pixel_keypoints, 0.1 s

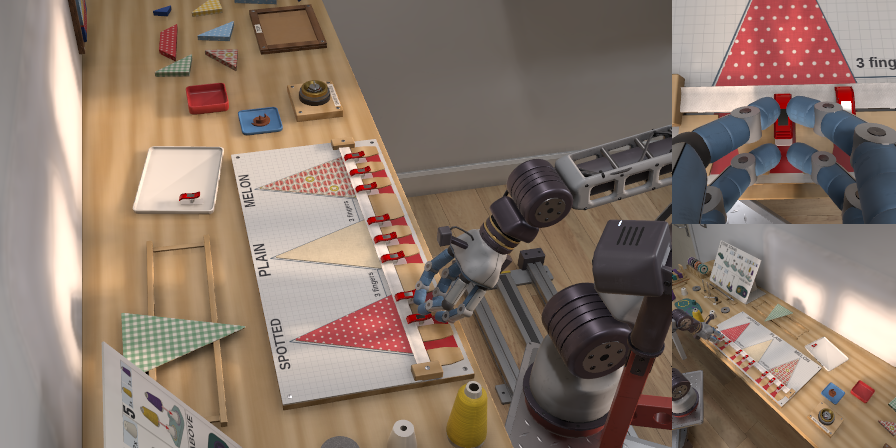R 152 128 1411, -57 69 45, -21 -65 73, 4, tips 18 -10 147, 18 10 147, -18 9 147, -18 -11 146. Base. Camera 1074, 1 -75 -66

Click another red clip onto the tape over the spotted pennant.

R641546501594629502590616500t500505500i500495500m500495500r500505500 B500500500
